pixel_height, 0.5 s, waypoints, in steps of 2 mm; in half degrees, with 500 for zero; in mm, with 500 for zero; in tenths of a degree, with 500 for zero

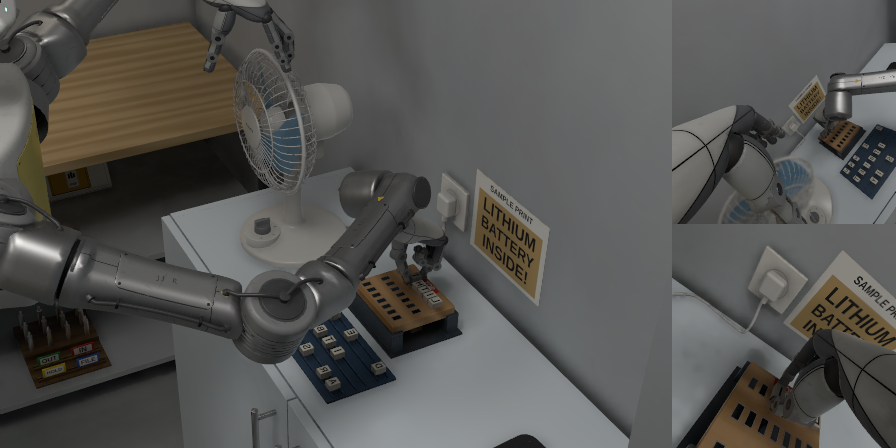R 150 1114 1501, 0 100 0, 90 0 44, 6, tips 16 35 134, 17 66 135, 7 48 68, -11 47 60. L -136 742 1563, 0 100 0, -99 0 -16, 104, tips 9 10 133, 25 -112 135, 6 -113 135, -11 -113 131. Base. Camera 1990, 0 56 83, 100 -1 0

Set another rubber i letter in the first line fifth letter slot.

R415276435501500500494t501513496i502487496m500499500r500499500 L246063624500500500500 B500500500
